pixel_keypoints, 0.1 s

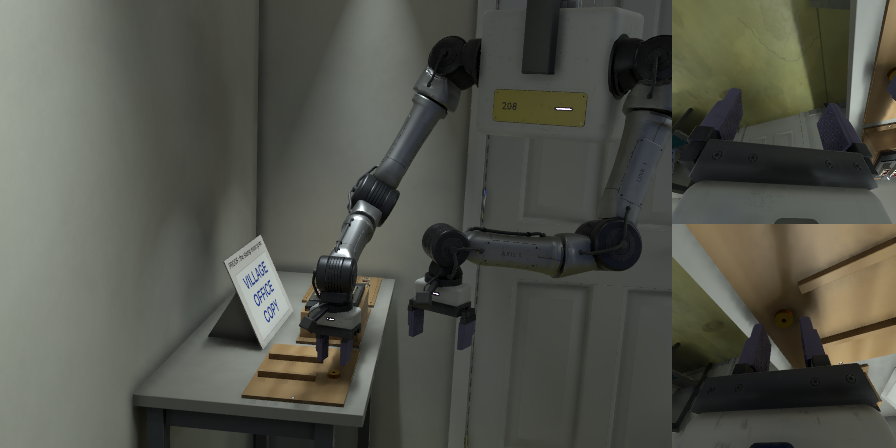R -4 270 1550, -3 98 20, -93 -10 35, 39. L 196 209 1420, -3 98 19, -79 -15 60, 94. Base. Camera 612, 3 -98 -19

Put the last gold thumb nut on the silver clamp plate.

R499616502510703503484697501 L606572500 B500500500
